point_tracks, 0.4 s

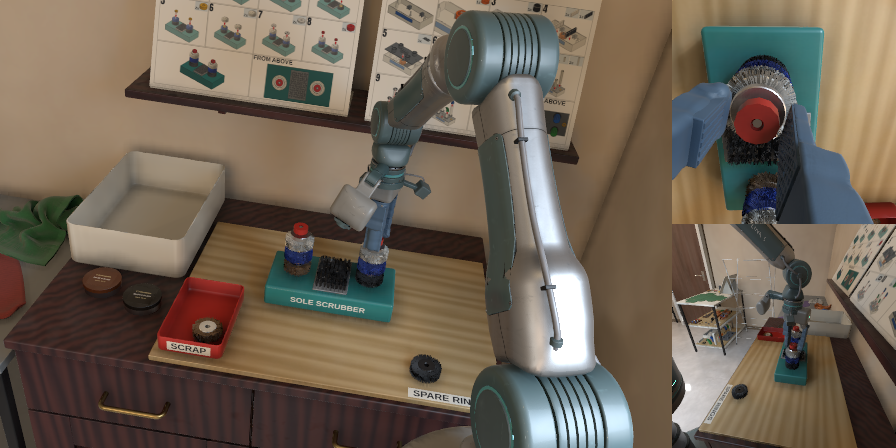R 72 36 1230, -13 86 50, -38 42 -82, 37. Camera 855, 11 -84 -54
0: (382.6, 187.0, 1.169)
1: (376.9, 235.1, 1.253)
2: (367.2, 248.2, 1.206)

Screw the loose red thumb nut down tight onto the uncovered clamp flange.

0: (387.4, 187.3, 1.171)
1: (372.5, 234.8, 1.253)
2: (387.3, 249.5, 1.210)
